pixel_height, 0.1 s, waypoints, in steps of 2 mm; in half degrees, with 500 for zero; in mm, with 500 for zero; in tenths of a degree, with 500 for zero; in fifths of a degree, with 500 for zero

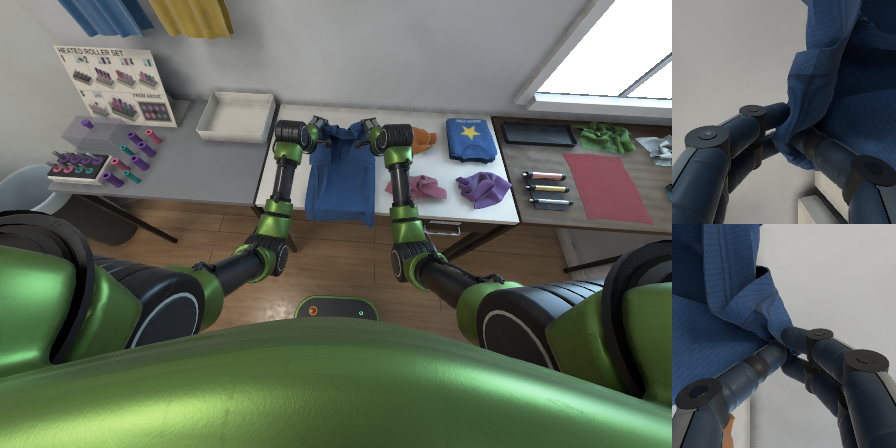R 109 606 662, -29 28 92, -8 -96 26, 0, tips 0 -7 146, 12 7 148, -12 4 147. L -49 608 669, 37 28 88, -11 96 -26, 0, tips 0 9 146, 12 -4 148, -12 -5 147. Base. Head 3 66. Camera 1600, 0 91 41, 100 0 0

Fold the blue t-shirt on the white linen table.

R365129496t500528483i500477488m500478488 L322128495500500500501t500473484i500523487m500521489 B513501500
